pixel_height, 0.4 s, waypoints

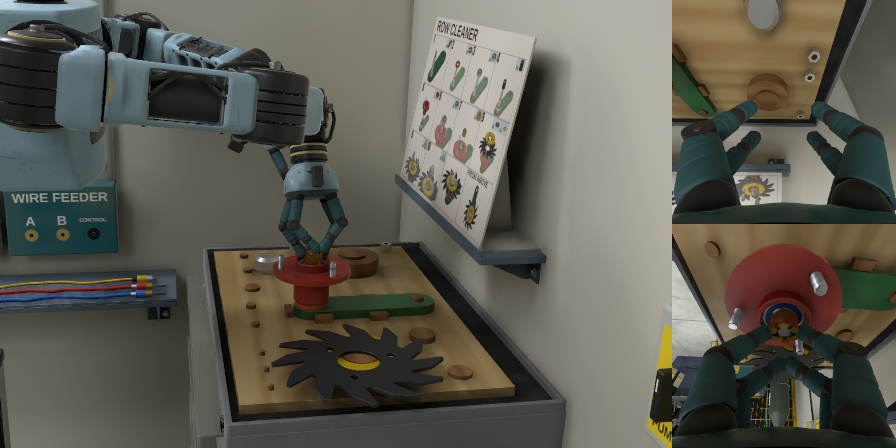R -17 428 1240, 11 93 -36, 96 0 29, 21, tips 18 -18 131, 19 19 131, -19 7 127, -19 -5 127. L -53 386 1488, 42 90 8, -19 0 98, 53, tips 18 35 131, 19 -35 131, -19 -34 131, -19 34 131. Base. Camera 563, 1 30 95, 100 -4 0

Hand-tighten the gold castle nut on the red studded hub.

R306247133500608500486t500514495i500479492m500493497r500508496 L299181177500500500501t500500500i500500500m500500500r500500500 B500500500
